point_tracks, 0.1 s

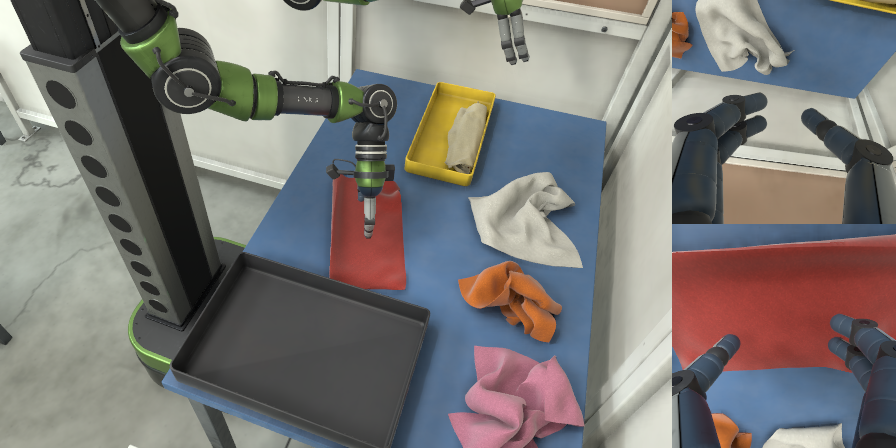R 66 -23 1125, 0 65 76, 0 -76 65, 82, tips 0 -50 146, 12 49 147, -12 49 147. L 357 -340 1046, 39 71 58, 29 -70 66, 31, tips 0 25 145, 12 -23 147, -12 -23 146. Base. Camera 892, 0 -66 -75
0: (369.4, 170.6, 1.033)
1: (367.5, 230.8, 1.091)
2: (365.7, 194.3, 1.158)
3: (0.000, -0.050, 0.146)
4: (0.012, 0.049, 0.147)
5: (-0.012, 0.049, 0.147)
10: (505.6, -11.1, 0.976)
11: (519.0, 42.3, 1.063)
12: (517.3, 54.9, 1.029)
13: (0.000, 0.025, 0.145)
14: (0.012, -0.023, 0.147)
15: (-0.012, -0.023, 0.146)
base: (0.000, 0.000, 0.000)

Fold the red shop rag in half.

0: (368.4, 171.7, 1.040)
1: (365.6, 231.5, 1.099)
2: (365.6, 195.1, 1.165)
4: (0.012, 0.050, 0.147)
10: (509.1, -14.8, 0.973)
11: (523.3, 38.7, 1.059)
12: (520.4, 51.7, 1.026)
14: (0.012, -0.024, 0.147)
15: (-0.012, -0.024, 0.146)
